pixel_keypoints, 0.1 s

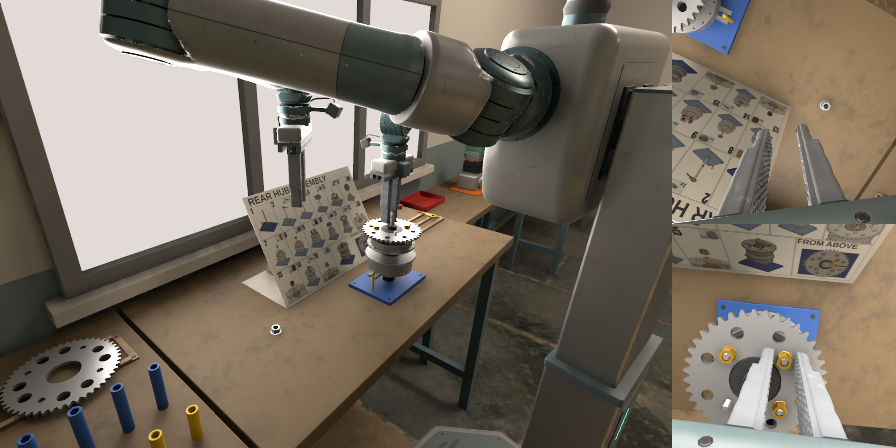R 147 -20 1039, -1 92 40, 69 -28 67, 22. L -84 -56 839, 0 92 40, -12 40 -91, 27. Base. Camera 579, 1 -92 -40

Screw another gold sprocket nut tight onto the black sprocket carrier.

R555425501552492495552484505 L460381500 B500500500
